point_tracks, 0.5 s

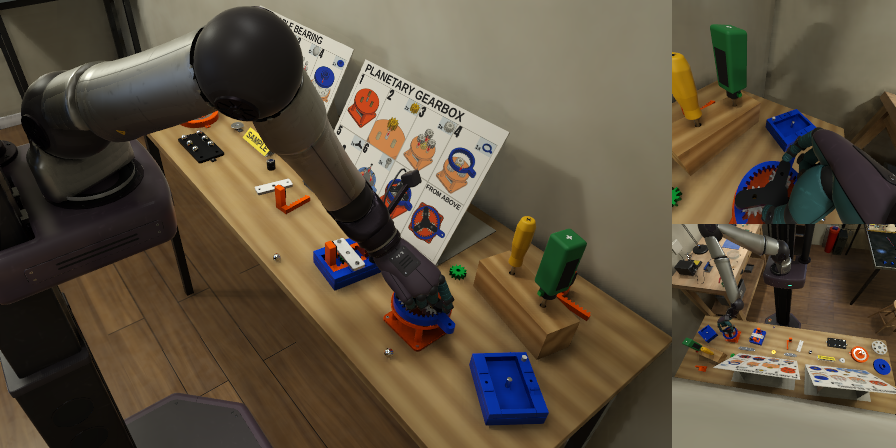R 161 121 899, 31 55 77, 60 51 -61, 41, tips 15 8 124, 15 82 126, 6 45 62, -10 43 56, -22 42 51. Base. Camera 762, 0 -77 -64
0: (416.0, 258.9, 0.807)
1: (417.0, 283.7, 0.918)
2: (442.4, 304.9, 0.881)
3: (0.015, 0.008, 0.124)
4: (0.015, 0.082, 0.126)
5: (0.006, 0.045, 0.062)
6: (-0.010, 0.043, 0.056)
7: (-0.022, 0.042, 0.051)
base: (0.000, 0.000, 0.000)

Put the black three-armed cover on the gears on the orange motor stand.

0: (415.0, 262.7, 0.812)
1: (419.8, 289.4, 0.918)
2: (438.8, 305.3, 0.890)
3: (0.016, 0.020, 0.124)
4: (0.016, 0.071, 0.125)
6: (-0.010, 0.044, 0.056)
7: (-0.021, 0.042, 0.051)
